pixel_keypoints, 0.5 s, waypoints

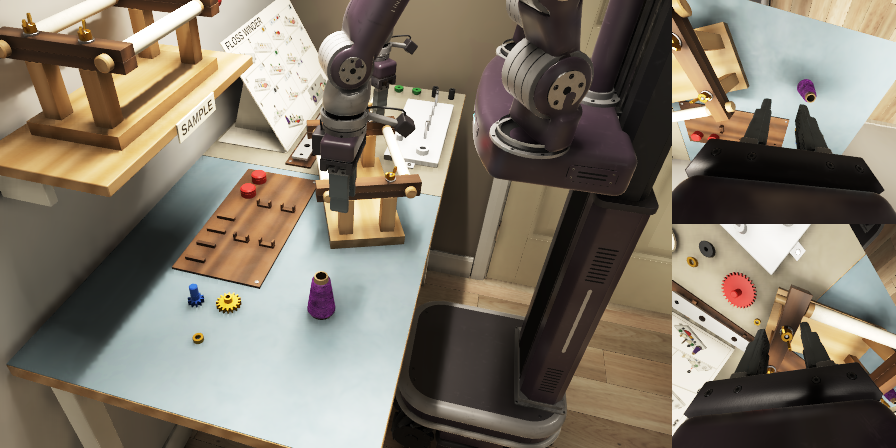R 76 -254 1186, -2 78 63, 60 51 -61, 45. L 11 -45 855, -1 78 62, -26 60 -76, 36. Base. Camera 700, 1 -78 -63

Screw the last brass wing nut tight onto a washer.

R537253499533327491534335507 L507358500502472500510443500 B500500500
